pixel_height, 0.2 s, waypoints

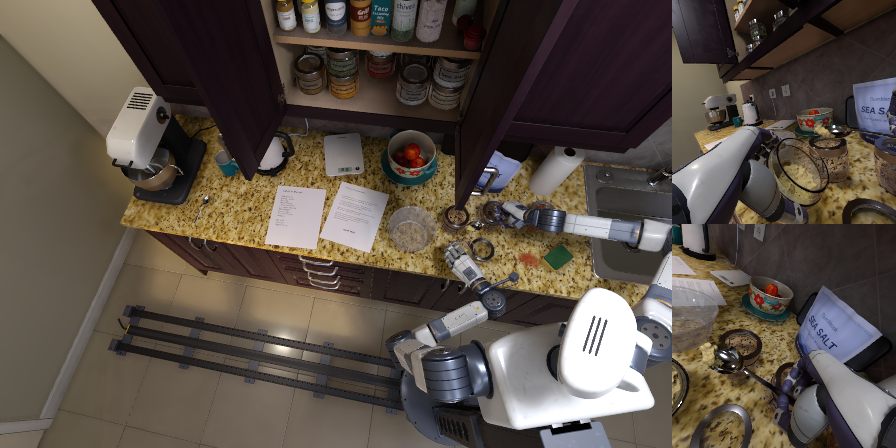R 522 1269 578, -25 97 -6, -27 -1 96, 0, tips 18 36 106, 19 54 108, 7 44 69, -10 41 61, -22 40 55. L 377 1278 458, 3 72 69, 67 50 -55, 86, tips 15 4 124, 21 -97 125, 4 -96 126, -13 -93 122, -27 -94 108. Base. Camera 1389, -6 91 42, 100 6 0

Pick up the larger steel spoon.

R486218118501491498500t500503498i500498499m500500500r500500500l501500499 L459254104504500482485t500459498i500525501m500512499r500504500l500500500 B500500500
